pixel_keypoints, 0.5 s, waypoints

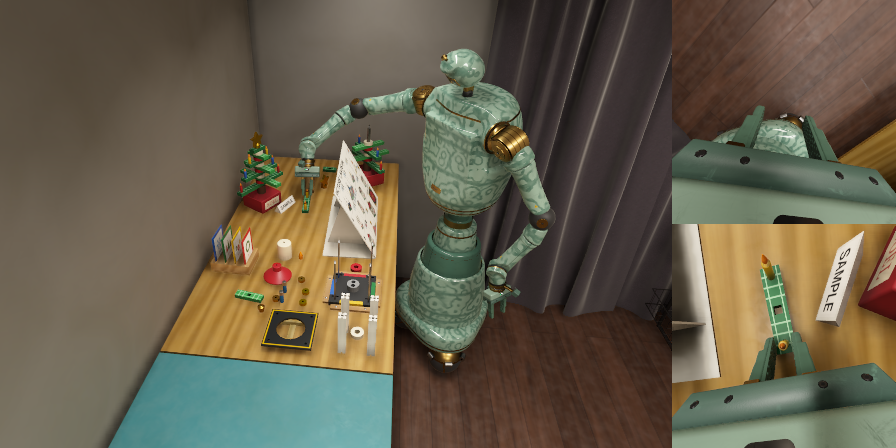R -133 -143 2229, -2 99 13, -100 -3 2, 23. L 678 371 2046, 13 89 43, -87 31 -38, 54. Base. Camera 1954, 0 -83 -56

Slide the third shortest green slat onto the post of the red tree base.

R471400492 L659594500 B500500500
